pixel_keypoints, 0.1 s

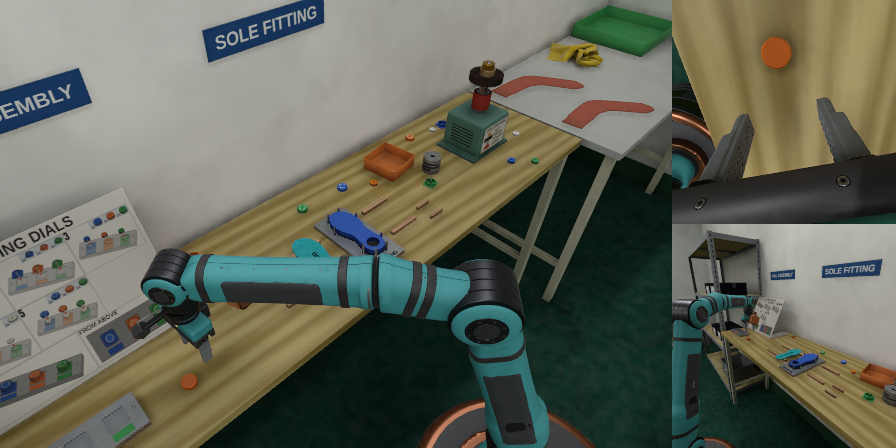R -295 260 1019, 1 73 68, -76 -44 48, 59. Camera 976, -1 -74 -68

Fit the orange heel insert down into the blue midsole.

R333655487357724485337688490
